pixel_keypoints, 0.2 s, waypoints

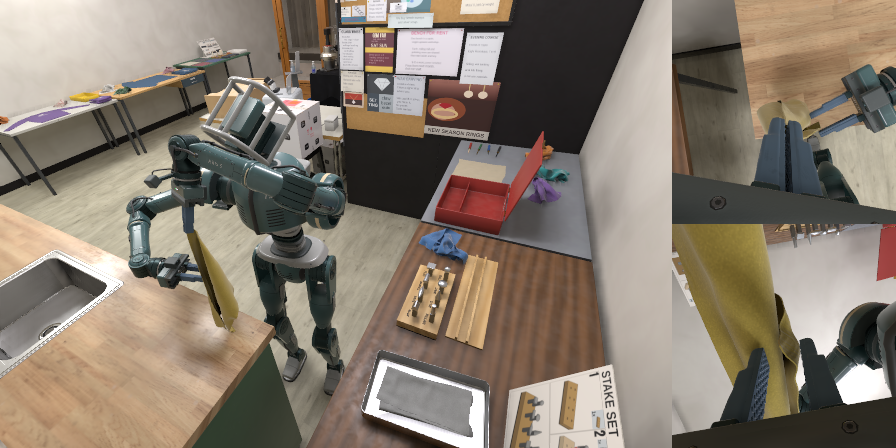R -416 159 1017, 99 12 -8, 13 -60 79, 28. L -390 10 852, -11 94 31, -65 -30 70, 2. Base. Camera 1005, -7 -79 -61

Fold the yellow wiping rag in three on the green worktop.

R333566500368577510370570489 L351438500351503497353505503 B500500500
